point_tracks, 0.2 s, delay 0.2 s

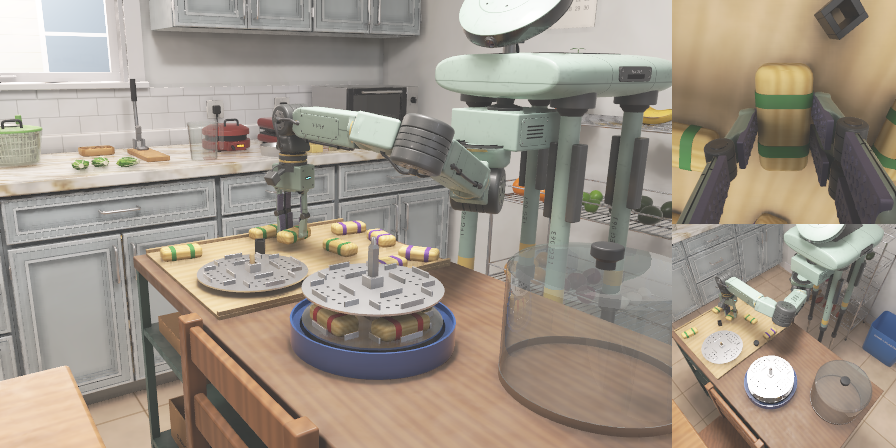R -96 9 1373, -1 97 25, -81 -15 57, 39. Base. Camera 417, 0 -97 -26
0: (292.3, 175.1, 1.342)
1: (303.0, 228.9, 1.356)
2: (283.1, 224.8, 1.389)
base: (0.000, 0.000, 0.000)

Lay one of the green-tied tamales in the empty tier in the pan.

0: (300.0, 167.2, 1.257)
1: (310.1, 224.7, 1.271)
2: (291.4, 220.3, 1.305)
